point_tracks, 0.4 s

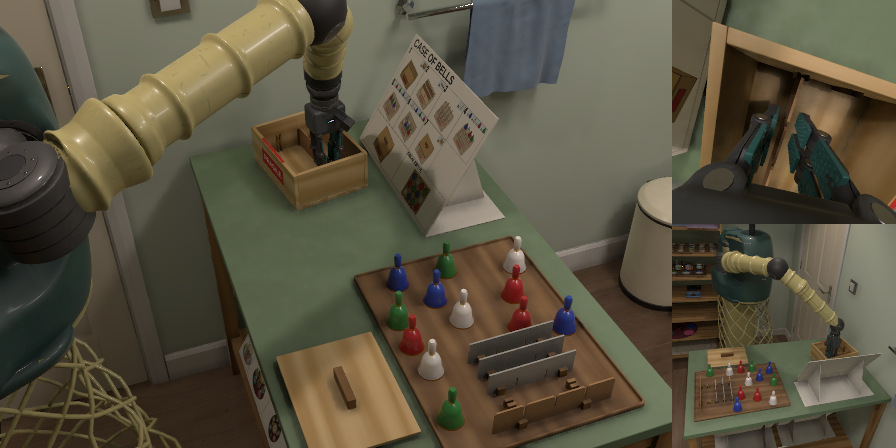R -20 -153 1906, 4 78 62, -88 32 -34, 24. Base. Camera 1125, -4 -78 -62
0: (324.2, 113.4, 1.831)
1: (334.9, 155.0, 1.914)
2: (318.2, 160.4, 1.899)
base: (0.000, 0.000, 0.000)

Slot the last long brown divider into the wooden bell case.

0: (323.4, 86.1, 1.784)
1: (334.6, 129.9, 1.867)
2: (317.4, 135.2, 1.852)
